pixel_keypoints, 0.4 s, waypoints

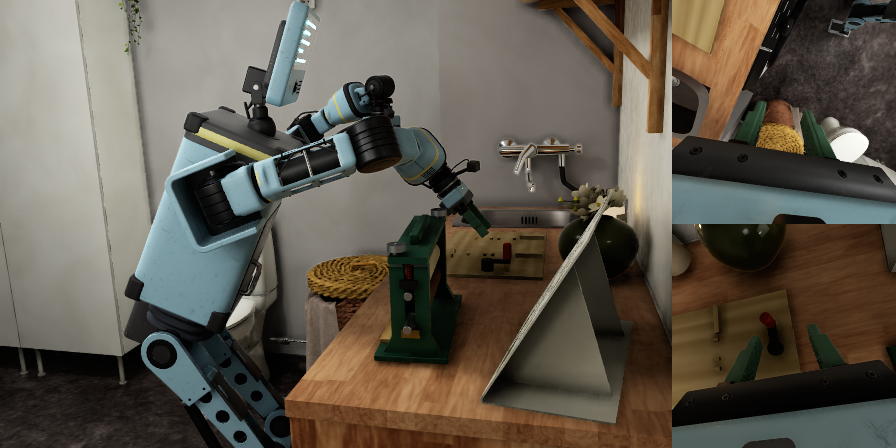R 357 10 1621, 65 76 -3, -30 22 -93, 60. L 144 -208 2062, 6 98 21, -100 6 2, 46. Base. Camera 1381, -6 -98 -21

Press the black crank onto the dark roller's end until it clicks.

R615464524650509521647521522 L544339500 B500500500
